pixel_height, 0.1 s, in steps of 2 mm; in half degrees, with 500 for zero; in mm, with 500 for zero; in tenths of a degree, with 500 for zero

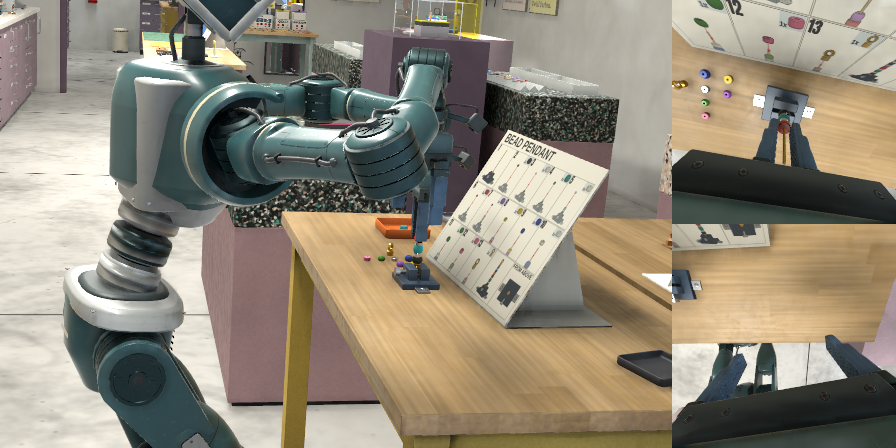R 142 329 1519, 0 100 -1, 40 -1 -92, 110. L 179 437 1808, 0 100 0, 20 0 -98, 17. Base. Camera 1383, 1 23 97, 100 -6 0

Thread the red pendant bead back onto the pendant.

R415207527 L418233472500500500496 B500500500
